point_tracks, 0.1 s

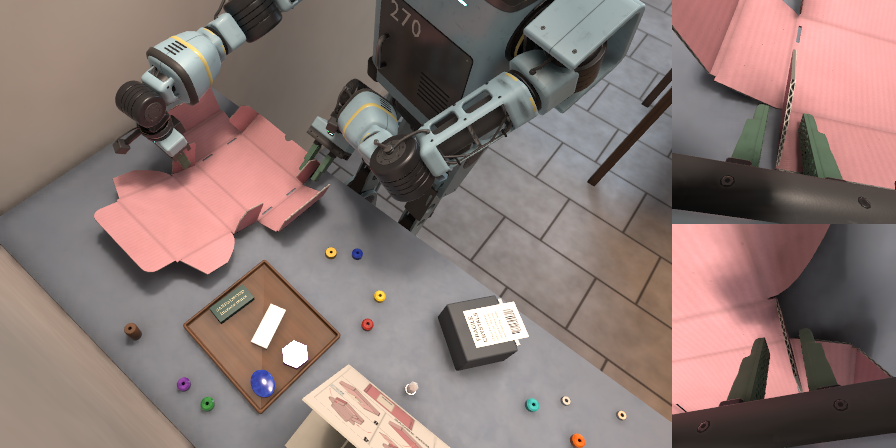R -368 -154 1129, 6 38 92, -74 -61 30, 30. L -63 -128 1174, -56 79 25, -73 -61 30, 30. Base. Camera 976, 8 -51 -86
0: (158.1, 128.5, 1.019)
1: (185.4, 163.4, 1.122)
2: (171.7, 151.3, 1.137)
10: (336.9, 129.3, 1.144)
11: (302.0, 164.6, 1.181)
12: (316.7, 176.6, 1.166)
base: (0.000, 0.000, 0.000)

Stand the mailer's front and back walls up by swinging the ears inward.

0: (157.8, 128.9, 1.020)
1: (180.9, 160.1, 1.128)
2: (175.5, 155.2, 1.134)
10: (337.0, 129.4, 1.145)
11: (306.3, 168.1, 1.177)
12: (312.3, 173.0, 1.171)
